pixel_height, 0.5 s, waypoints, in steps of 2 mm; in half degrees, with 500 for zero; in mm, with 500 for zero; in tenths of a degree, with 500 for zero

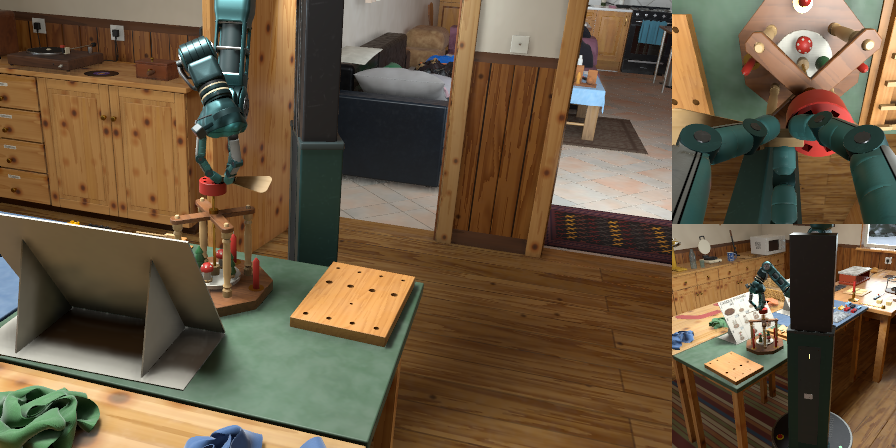R -207 447 1308, 3 100 4, -67 -1 74, 12, tips 0 -13 152, 11 7 152, -14 8 153. Base. Camera 1502, 2 38 92, 100 -5 0

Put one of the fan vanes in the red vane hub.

R224175527500500500505t500497500i503502500m497502499 B500500500
